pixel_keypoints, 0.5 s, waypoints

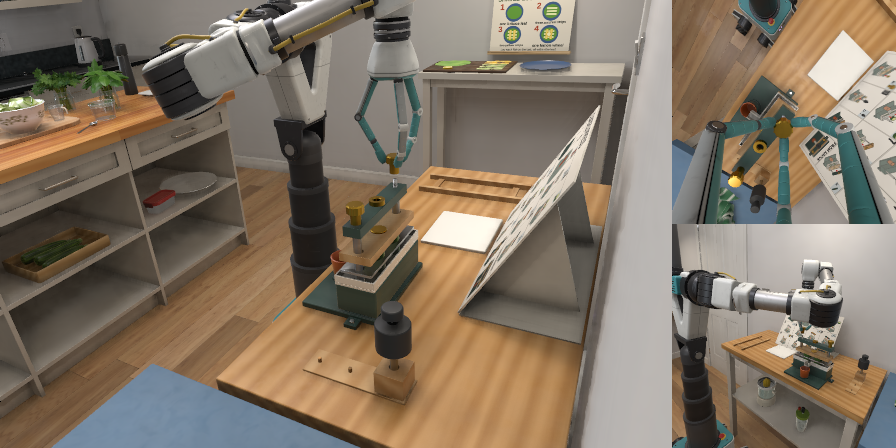R 106 -118 905, 7 89 44, 93 10 -35, 24, tips 0 -20 198, 16 9 199, -15 9 199. Base. Camera 539, -8 -89 -44

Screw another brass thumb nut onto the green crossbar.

R556306502550404499565406505t500508498i489494496m511493496 B500500500
